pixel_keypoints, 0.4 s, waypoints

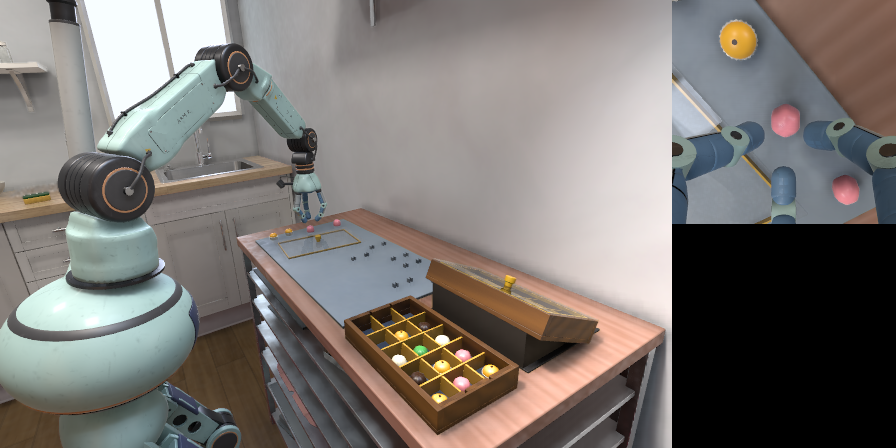R -86 -23 1229, 8 95 31, 67 -28 69, 31, tips 0 -24 146, 21 12 146, -20 11 146. Base. Camera 425, -8 -94 -32

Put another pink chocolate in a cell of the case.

R470448509469503512478497507t500500500i499500500m500500500
